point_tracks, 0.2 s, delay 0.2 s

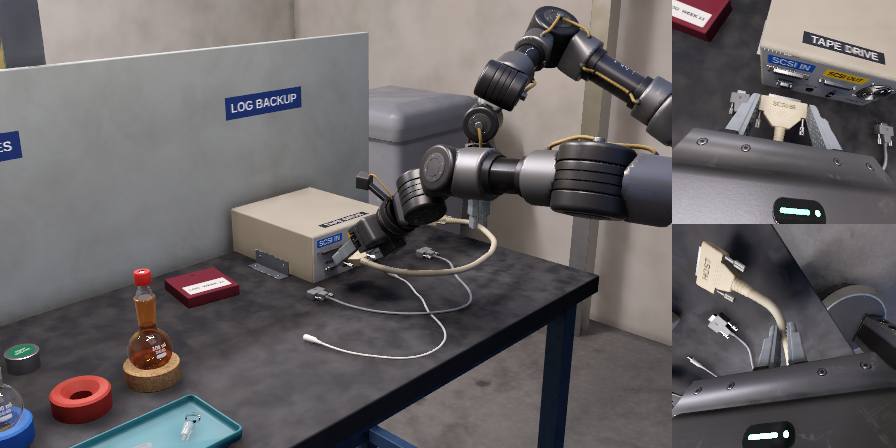R 290 -4 1574, 1 95 32, 95 -11 28, 10. L 33 52 1397, -51 47 73, 72 -23 65, 63. Camera 575, -2 -95 -32
0: (479.9, 164.2, 1.535)
1: (470.4, 222.1, 1.569)
2: (483.8, 220.5, 1.578)
10: (390.1, 220.9, 1.309)
11: (369.1, 246.2, 1.424)
12: (336.6, 257.7, 1.370)

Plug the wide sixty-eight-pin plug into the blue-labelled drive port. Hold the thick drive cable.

0: (474.4, 162.7, 1.544)
1: (466.0, 220.0, 1.580)
2: (477.5, 218.6, 1.587)
10: (384.3, 219.3, 1.319)
11: (362.0, 245.1, 1.430)
12: (333.3, 255.2, 1.382)
